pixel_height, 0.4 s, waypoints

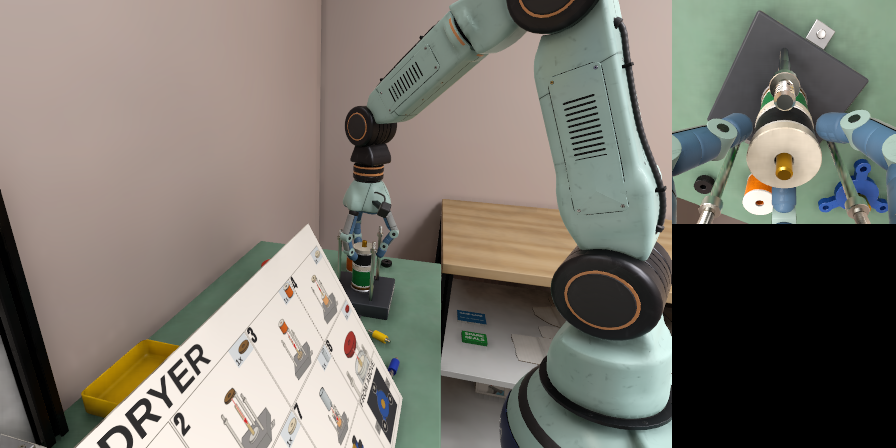R 67 327 739, 0 100 0, -97 0 24, 49, tips 0 -32 146, 28 16 146, -29 17 147. Base. Camera 448, 1 35 94, 100 -3 0

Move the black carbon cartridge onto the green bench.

R363248122501500500479t500505499i494496499m507496499 B500500500
